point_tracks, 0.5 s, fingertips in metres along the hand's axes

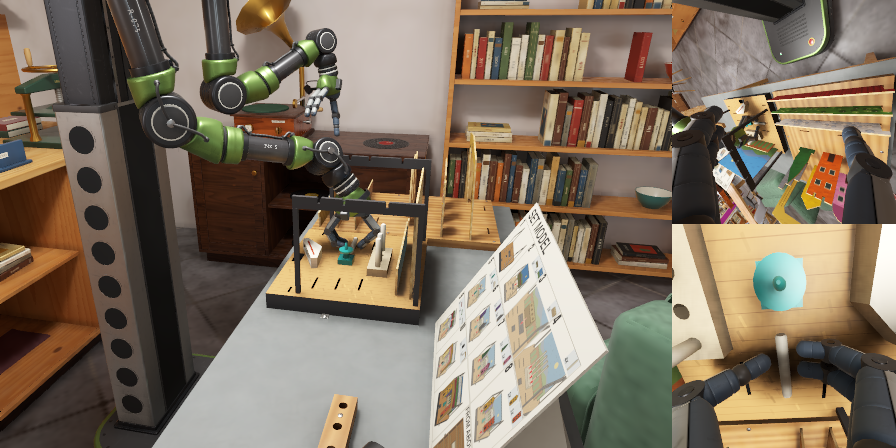R 39 58 1216, 0 93 38, -98 -7 17, 25, tips 0 -22 130, 12 20 131, -12 20 131. L -35 -305 1497, -12 97 -20, 51 23 83, 126, tips 0 75 146, 12 -74 147, -12 -75 147. Base. Camera 529, 0 -93 -38
0: (351.7, 200.1, 1.171)
1: (360.3, 247.5, 1.212)
2: (342.0, 246.1, 1.219)
3 thumb: (0.000, -0.022, 0.130)
4 index: (0.012, 0.020, 0.131)
5 middle: (-0.012, 0.020, 0.131)
10: (328.2, 84.1, 1.521)
11: (335.8, 130.4, 1.558)
12: (310.0, 110.8, 1.437)
13 thumb: (0.000, 0.075, 0.146)
14 index: (0.012, -0.074, 0.147)
15 middle: (-0.012, -0.075, 0.147)
base: (0.000, 0.000, 0.000)

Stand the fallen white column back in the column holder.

0: (351.8, 201.7, 1.172)
1: (360.4, 249.0, 1.213)
2: (342.0, 247.6, 1.221)
5 middle: (-0.012, 0.021, 0.131)
10: (328.3, 84.2, 1.521)
11: (335.9, 130.4, 1.558)
12: (310.1, 110.9, 1.437)
15 middle: (-0.012, -0.074, 0.147)
